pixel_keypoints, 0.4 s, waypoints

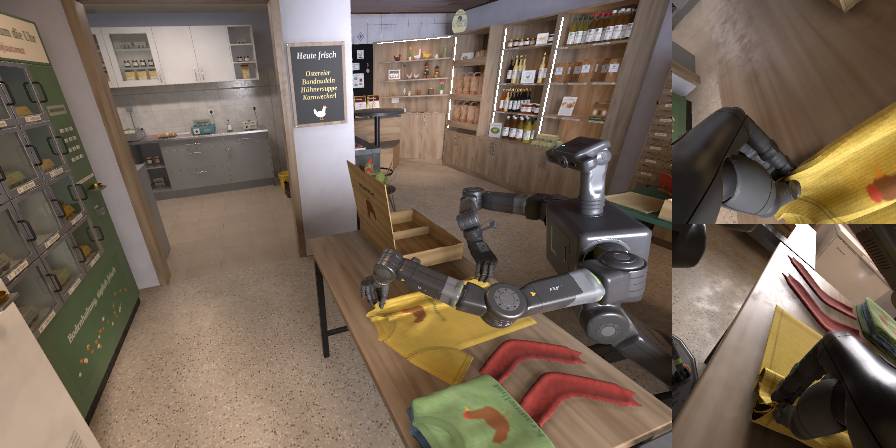R 557 199 1165, 8 95 29, 19 27 -94, 0, tips 9 36 124, 17 49 125, 3 53 127, -13 48 122, -28 49 109. L 149 267 1071, 8 94 33, 33 28 -90, 0, tips 14 -34 125, 19 -49 125, 4 -48 125, -12 -46 121, -28 -88 110. Base. Camera 1543, -6 -91 -42

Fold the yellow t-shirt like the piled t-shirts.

R644534527641576527644579527t509526490i502486494m502491496r501499500l500500500 L537568534541617526537610534t503474490i501515494m501505497r500499500l500499500
